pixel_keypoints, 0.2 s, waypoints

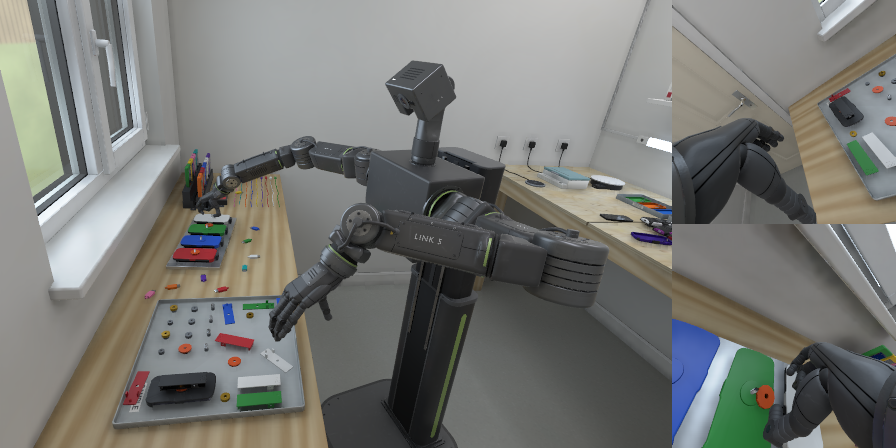R -494 -30 1530, -8 90 42, -94 -21 27, 26, tips 13 12 91, 13 66 92, 5 37 62, -9 34 55, -18 33 50. L -59 169 683, -8 91 42, 90 -11 42, 81, tips 13 10 103, 18 -89 104, 3 -90 105, -11 -90 102, -24 -88 86. Base. Camera 1525, 8 -91 -42

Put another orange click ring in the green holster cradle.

R371445501377489502369486500t500500500i500500500m500500500r501500501l500500500 L469555500491635500438653500 B500500500
